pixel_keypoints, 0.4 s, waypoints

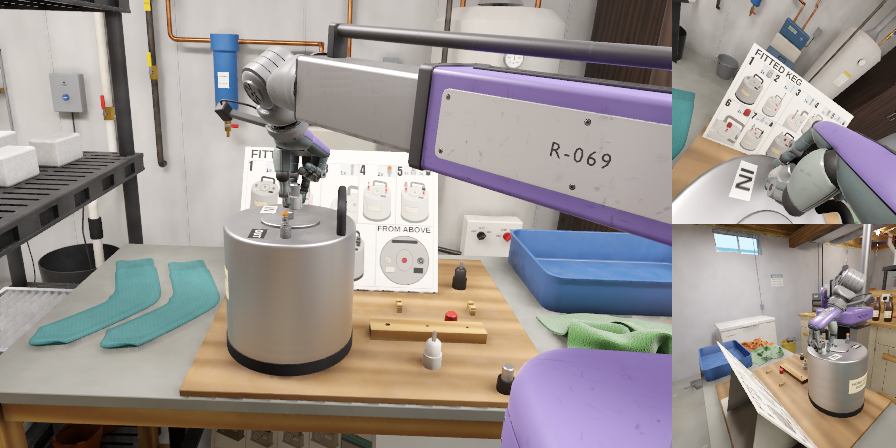R -72 -45 879, -3 94 33, 32 -30 90, 14, tips 21 33 122, 23 61 123, 6 62 123, -8 29 64, -17 31 57. Base. Camera 490, 3 -95 -32

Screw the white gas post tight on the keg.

R459353500455462502461456497t500499500i501500500m500500500r500499500l500500501 B500499500
